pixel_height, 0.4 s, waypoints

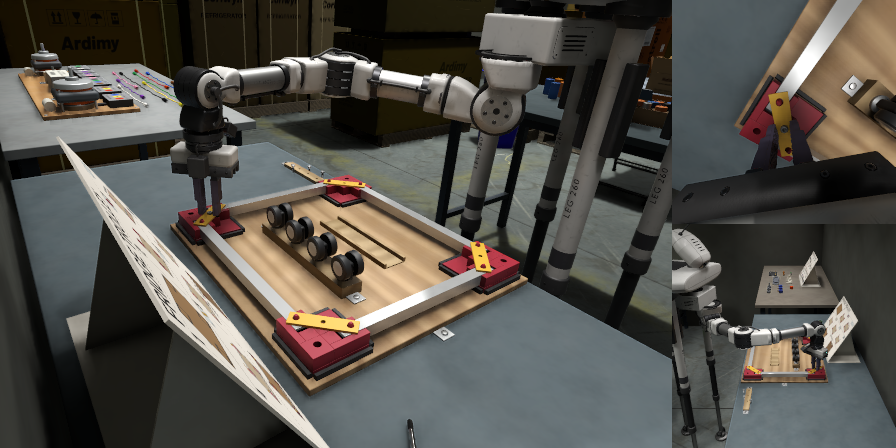R -226 374 792, 0 100 0, 99 0 -11, 18. Base. Camera 420, 2 45 89, 100 -5 0

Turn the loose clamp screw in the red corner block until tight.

R208207046500484500482
